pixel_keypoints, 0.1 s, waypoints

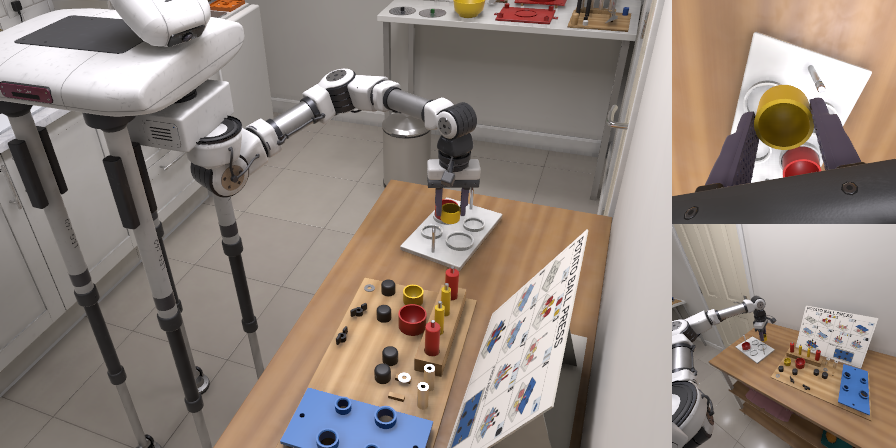R 262 -33 1448, 5 81 58, -100 0 8, 43. Base. Camera 967, -6 -81 -58

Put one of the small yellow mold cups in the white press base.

R625403523634469524611471520 B500500500
